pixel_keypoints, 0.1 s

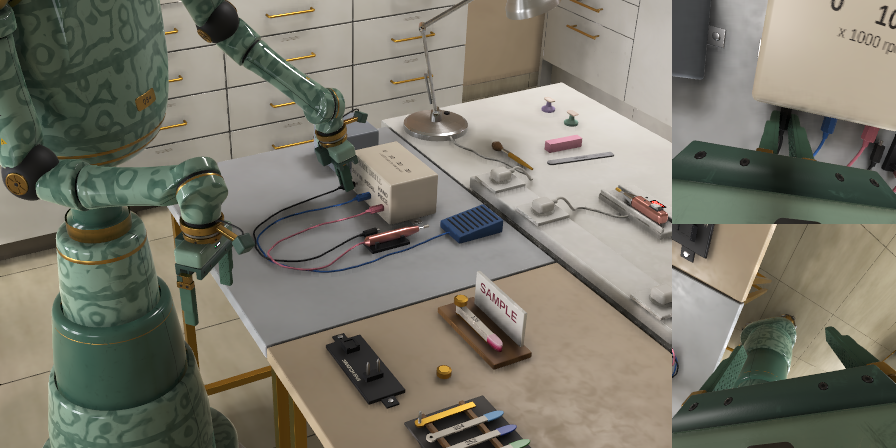R -208 120 1537, 1 86 51, -37 48 -80, 110. L 24 -93 2132, 24 77 59, 43 46 -78, 14. Base. Camera 1044, -1 -86 -51

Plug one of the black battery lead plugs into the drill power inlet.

R367514500 L499373501513441503510434499
